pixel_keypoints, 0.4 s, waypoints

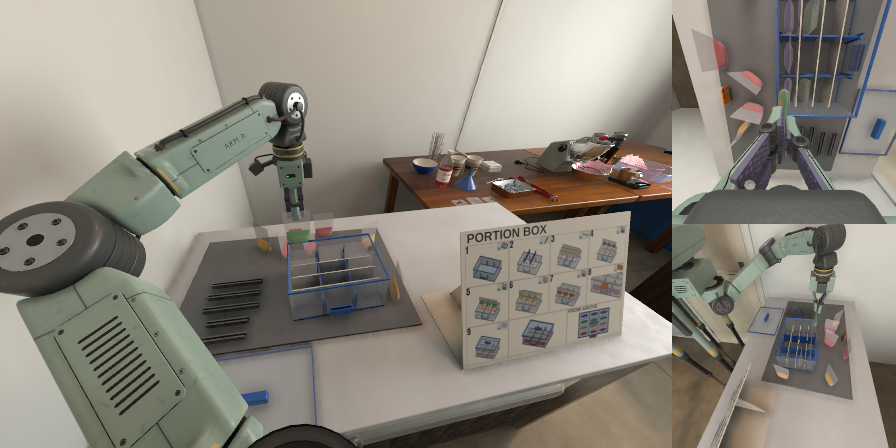R -102 -27 563, -1 80 60, 19 59 -78, 1. Base. Camera 542, 0 -80 -60

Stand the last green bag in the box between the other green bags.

R495427447495491459496502447 B500500500
